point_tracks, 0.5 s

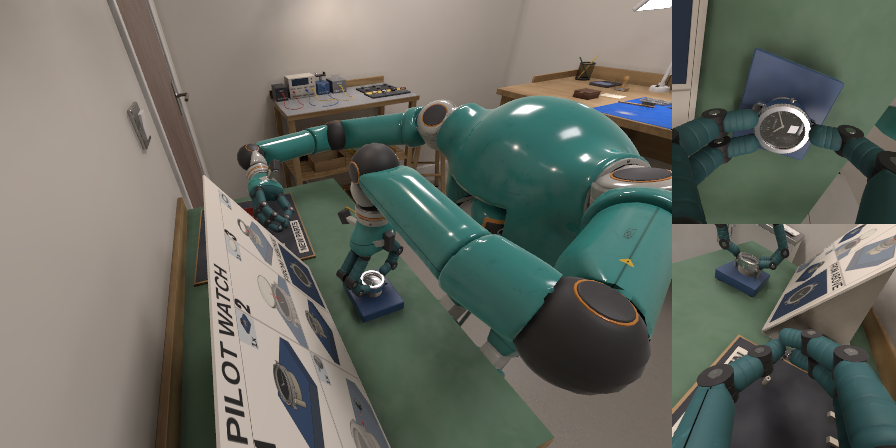R -126 -4 712, 43 74 -51, -75 -3 -67, 0, tips 0 -7 145, 12 4 145, -12 12 148. L 70 109 593, 6 82 57, 78 -39 48, 39, tips 0 28 130, 12 -28 131, -12 -28 130. Base. Camera 479, -5 -82 -57
0: (263.5, 185.8, 0.773)
1: (283.7, 221.6, 0.718)
2: (276.2, 221.3, 0.705)
3: (0.000, -0.007, 0.145)
4: (0.012, 0.004, 0.145)
5: (-0.012, 0.012, 0.148)
10: (372.6, 229.5, 0.525)
11: (383.0, 273.1, 0.607)
12: (360.4, 288.1, 0.579)
13: (0.000, 0.028, 0.130)
14: (0.012, -0.028, 0.131)
15: (-0.012, -0.028, 0.130)
base: (0.000, 0.000, 0.000)

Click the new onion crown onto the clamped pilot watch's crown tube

0: (263.4, 185.8, 0.773)
1: (283.7, 221.6, 0.718)
2: (276.1, 221.4, 0.705)
3: (0.000, 0.000, 0.143)
4: (0.012, 0.003, 0.145)
5: (-0.012, 0.002, 0.144)
10: (372.4, 230.1, 0.524)
11: (383.2, 279.0, 0.595)
12: (360.4, 282.6, 0.591)
13: (0.000, 0.018, 0.126)
14: (0.012, -0.020, 0.128)
15: (-0.012, -0.020, 0.128)
